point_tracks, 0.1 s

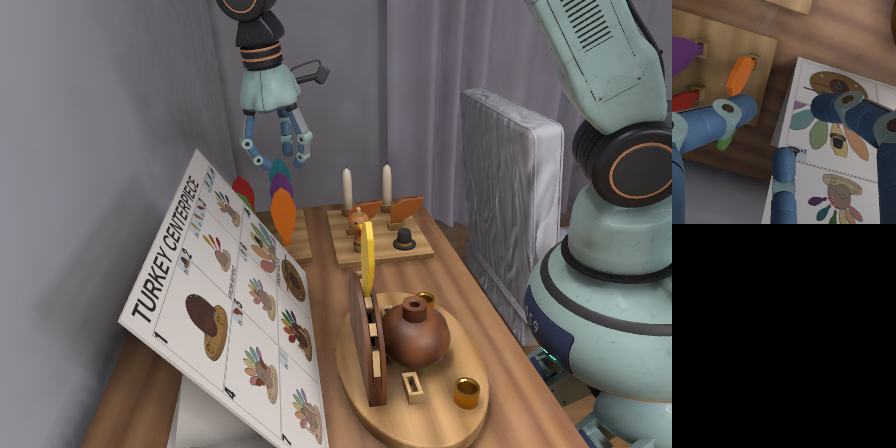R -87 -112 746, 13 83 54, -10 56 -83, 42, tips 0 -29 146, 25 15 147, -25 14 147. Base. Camera 481, -6 -88 -47
0: (267.3, 83.9, 0.680)
1: (286.4, 147.9, 0.771)
2: (279.2, 164.0, 0.720)
3: (0.000, -0.029, 0.146)
4: (0.025, 0.015, 0.147)
5: (-0.025, 0.014, 0.147)
base: (0.000, 0.000, 0.000)

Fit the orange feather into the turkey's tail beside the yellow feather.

0: (265.9, 98.0, 0.726)
1: (281.2, 158.6, 0.815)
2: (279.5, 172.7, 0.762)
